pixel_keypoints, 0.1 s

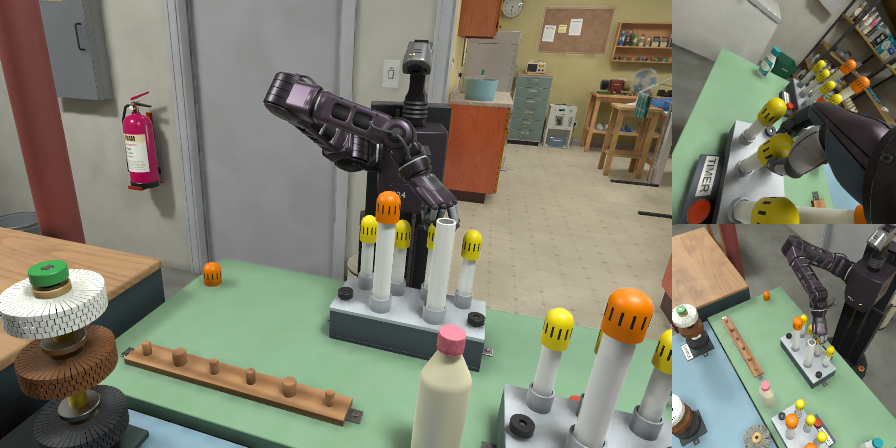R 202 13 885, 2 91 40, 68 28 -67, 29, tips 13 18 104, 20 59 105, 5 59 105, -9 35 47, -18 35 42. Base. Camera 1451, 3 -93 -37

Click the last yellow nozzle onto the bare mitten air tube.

R605427503593509498606517509t501514497i499493498m500494498r500499501l500500500 B500500500
